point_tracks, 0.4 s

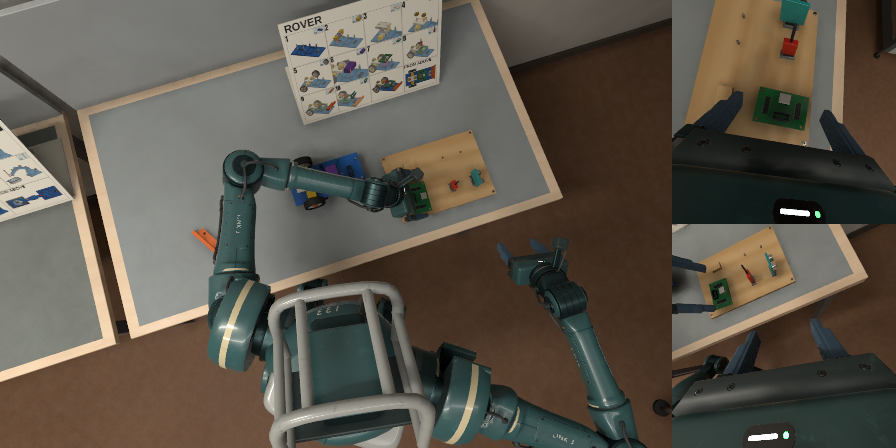R 436 53 1045, -8 -46 88, 99 -13 3, 71. L 218 -78 1178, 62 -3 78, 25 95 -16, 108. Base. Camera 2008, 0 -17 -99
0: (542.1, 273.5, 0.939)
1: (498.3, 247.7, 1.044)
2: (535.5, 242.9, 1.047)
10: (392.7, 193.1, 1.084)
11: (422.5, 216.7, 1.168)
12: (409.2, 171.9, 1.189)
base: (0.000, 0.000, 0.000)

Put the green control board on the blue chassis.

10: (393.0, 194.0, 1.101)
11: (422.3, 217.8, 1.184)
12: (409.5, 173.6, 1.206)
